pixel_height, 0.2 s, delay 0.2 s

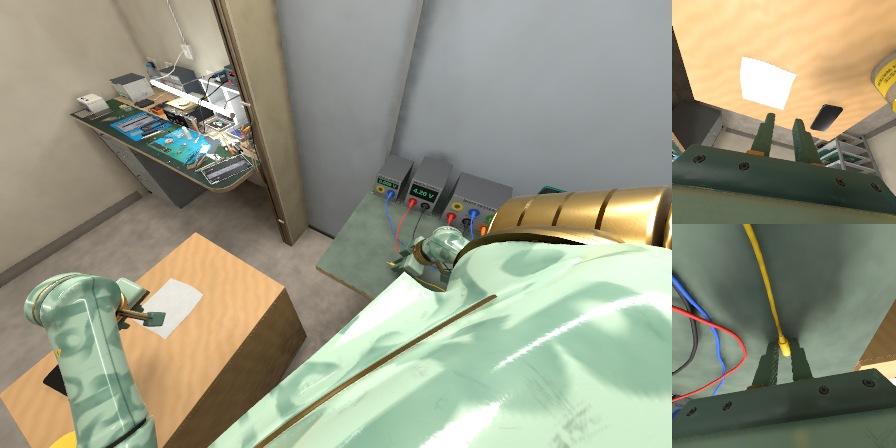R 195 647 343, -36 91 21, -51 0 -86, 17. L -458 518 147, -37 91 16, -36 1 -93, 26. Base. Head -40 52. Camera 662, 0 78 62, 100 0 0

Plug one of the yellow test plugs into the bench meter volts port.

R396263021500501500483 L129316143 B500500500
